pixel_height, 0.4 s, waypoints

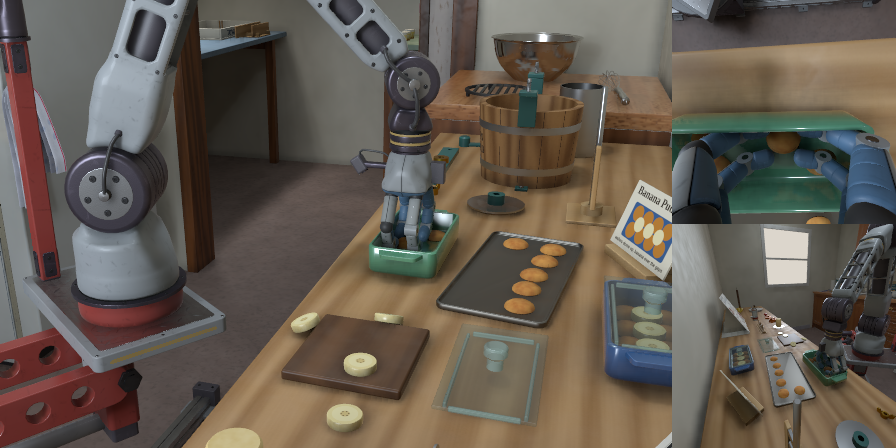R 107 417 1059, 1 100 0, 33 0 94, 24, tips 19 -20 130, 18 20 130, -18 18 130, -18 -19 131. Base. Camera 422, 0 34 94, 100 1 0

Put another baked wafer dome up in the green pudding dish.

R415217049500500500501t500500500i500499500m500500500r500500500 B500500500
